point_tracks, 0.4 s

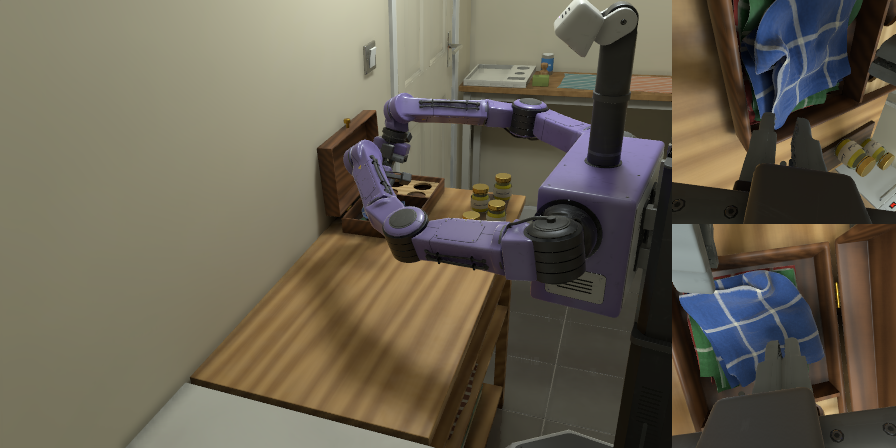R 128 -114 1826, -23 93 28, -91 -31 27, 4. L 145 -48 1746, 38 52 76, 46 -82 34, 17. Base. Camera 1642, -7 -89 -45
0: (391.7, 140.5, 1.792)
1: (384.8, 183.3, 1.823)
2: (376.8, 180.8, 1.829)
10: (374.2, 179.1, 1.654)
11: (392.4, 199.2, 1.752)
12: (386.4, 210.6, 1.740)
base: (0.000, 0.000, 0.000)

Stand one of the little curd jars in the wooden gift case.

0: (392.2, 133.0, 1.800)
1: (391.5, 176.7, 1.832)
2: (376.4, 172.8, 1.845)
10: (376.2, 174.6, 1.624)
11: (394.7, 197.2, 1.720)
12: (385.5, 210.4, 1.704)
